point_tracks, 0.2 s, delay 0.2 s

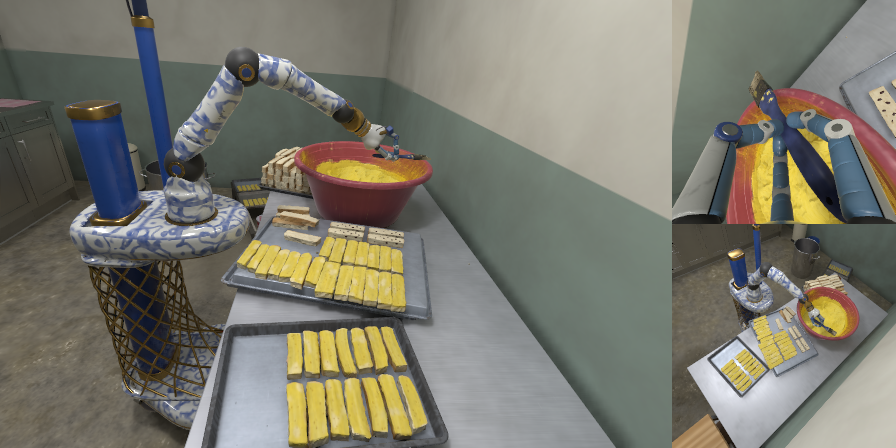R 209 -248 1180, 75 45 49, -61 76 23, 12, tips 0 -9 141, 16 3 145, -16 4 144. Base. Camera 1489, 7 -88 -47
0: (370.3, 134.1, 1.121)
1: (396.5, 150.0, 1.176)
2: (390.7, 157.2, 1.184)
3: (0.000, -0.009, 0.141)
4: (0.016, 0.003, 0.145)
5: (-0.016, 0.004, 0.144)
base: (0.000, 0.000, 0.000)

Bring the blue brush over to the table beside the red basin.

0: (370.3, 134.1, 1.120)
1: (395.5, 151.3, 1.177)
2: (391.8, 155.9, 1.182)
4: (0.002, 0.001, 0.138)
5: (-0.003, 0.001, 0.138)
base: (0.000, 0.009, 0.000)
